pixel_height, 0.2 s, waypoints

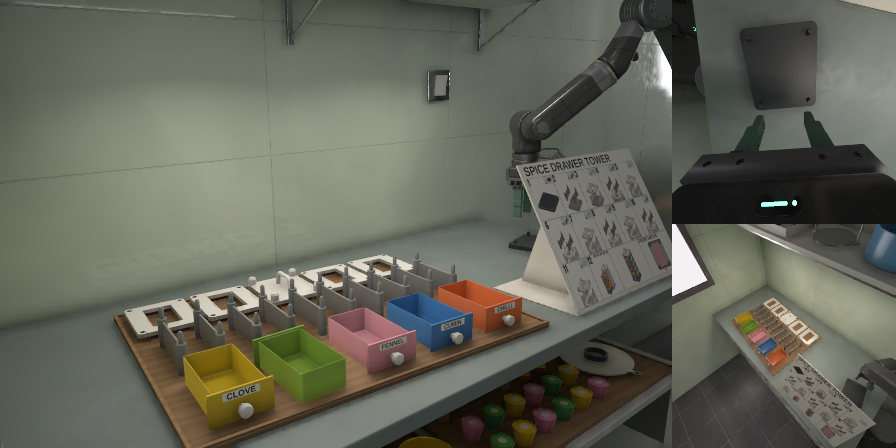R 489 316 1402, 0 100 0, -64 0 -77, 56. Base. Camera 410, -1 24 97, 100 3 0

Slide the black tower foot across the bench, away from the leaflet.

R522219066
